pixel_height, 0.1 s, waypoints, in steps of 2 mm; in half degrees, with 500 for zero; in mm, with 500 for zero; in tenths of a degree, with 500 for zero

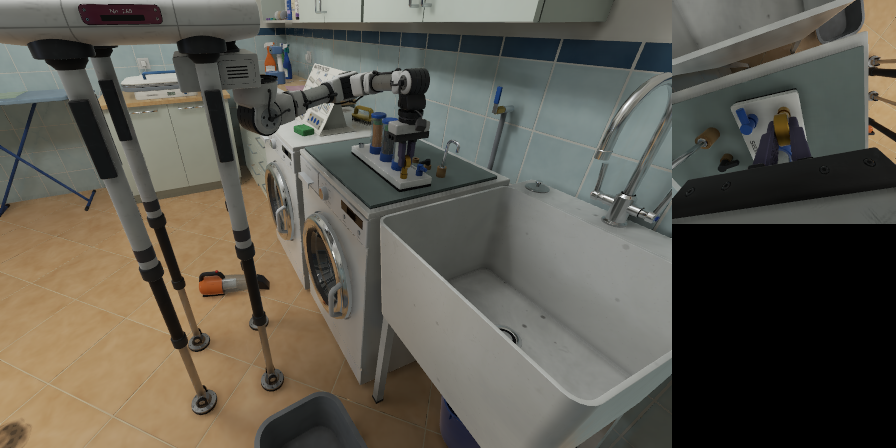R 205 361 922, 0 100 0, -93 0 -36, 15. Base. Camera 1307, 0 53 85, 100 1 0

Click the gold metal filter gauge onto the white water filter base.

R404161473501499501540 B500500500
